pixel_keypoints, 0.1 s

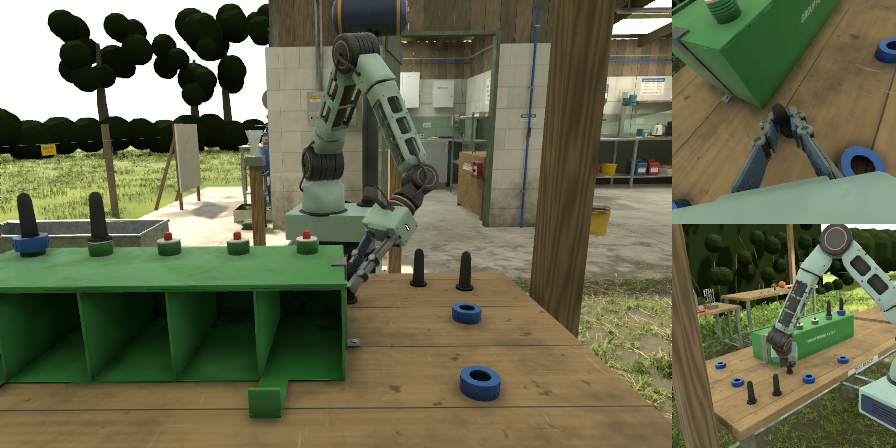R 29 113 896, -57 74 -35, -66 -15 74, 19. Base. Camera 350, -1 -98 -21

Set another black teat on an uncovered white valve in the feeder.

R537500494510569497499564492
